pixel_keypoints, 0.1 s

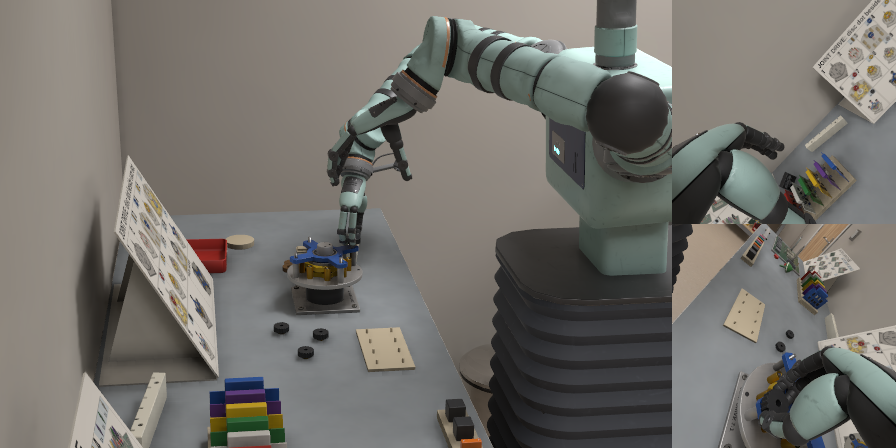R 33 25 2119, 0 94 35, -33 33 -89, 20, tips 15 24 104, 18 57 105, 3 56 104. L 48 -67 1530, -1 94 34, 99 -3 11, 81, tips 13 10 103, 18 -89 104, 3 -90 105. Base. Camera 859, 0 -94 -34

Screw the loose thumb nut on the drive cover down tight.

R516429501519516496513521504t500523491i499483494m500493497 L534297500569424500496427500 B500500500
